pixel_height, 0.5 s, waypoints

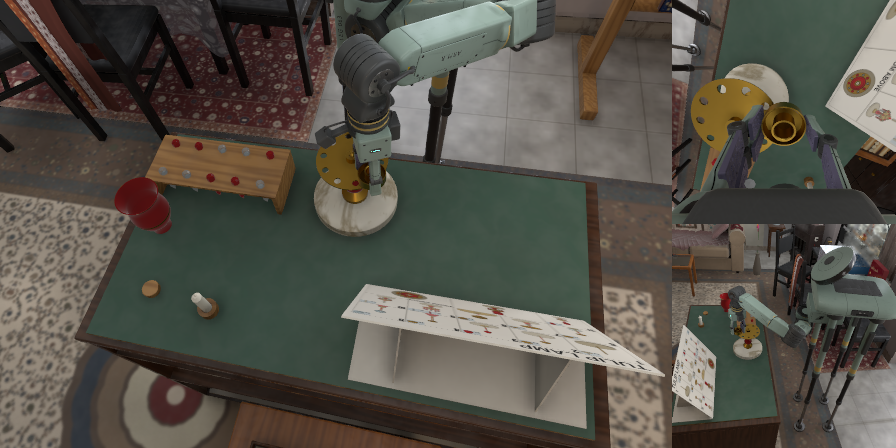R 2 698 480, 1 100 -1, 20 -1 -98, 51. Base. Camera 920, -8 88 48, 100 9 0

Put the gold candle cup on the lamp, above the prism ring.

R349136241500469500495 B500500500
